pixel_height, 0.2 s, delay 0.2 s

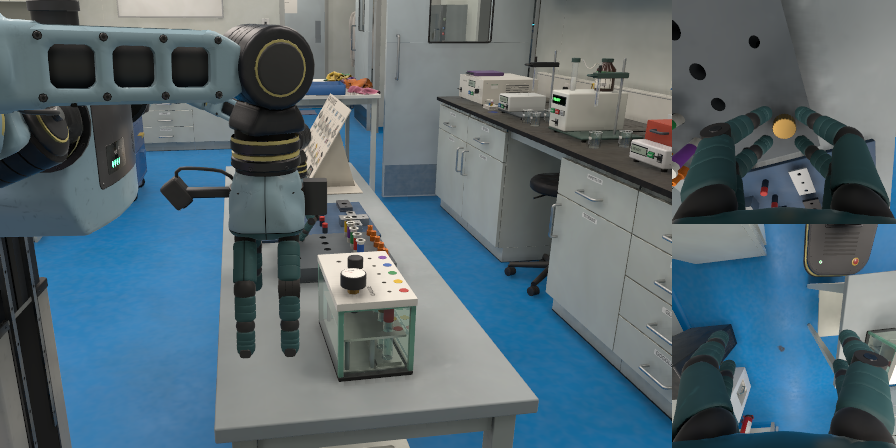R -61 261 533, 0 100 0, -6 0 100, 112, tips 19 -66 131, 19 66 131, -19 66 131, -19 -66 131. L -93 477 1361, 0 100 0, -98 0 19, 23, tips 19 19 131, 19 -20 131, -19 -20 131, -19 20 131. Base. Camera 540, 0 32 95, 100 0 0

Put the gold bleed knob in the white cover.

R269305279500500500500 L294233059500500500498t500499500i500502500m500502500r500498500
